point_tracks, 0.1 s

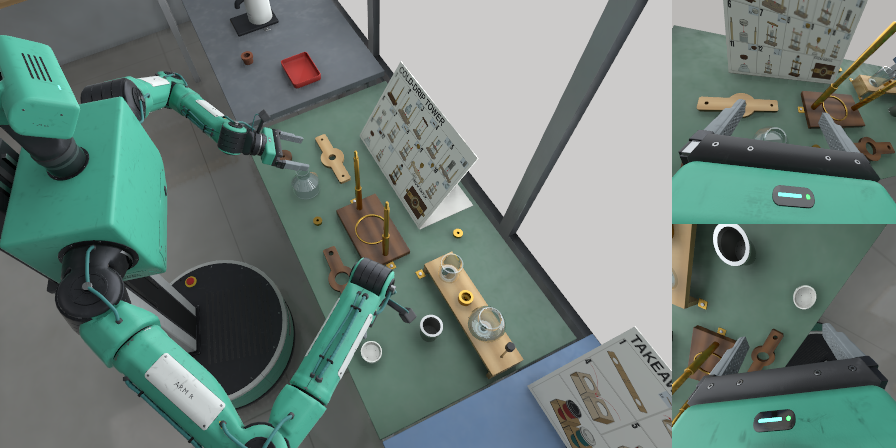R 90 213 1071, 9 49 87, -47 79 -40, 110. L -103 -211 1327, 89 12 44, 19 78 -60, 110. Base. Camera 1215, -8 -49 -87
0: (371.6, 293.8, 0.967)
1: (383.7, 288.3, 1.097)
2: (360.4, 335.3, 1.045)
10: (261.7, 144.0, 1.274)
11: (303.6, 167.5, 1.288)
12: (297.4, 137.7, 1.366)
base: (0.000, 0.000, 0.000)

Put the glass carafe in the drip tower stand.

0: (371.6, 293.7, 0.967)
1: (383.8, 288.3, 1.097)
2: (360.5, 335.2, 1.045)
10: (258.9, 150.1, 1.285)
11: (298.0, 176.8, 1.316)
12: (292.3, 144.6, 1.385)
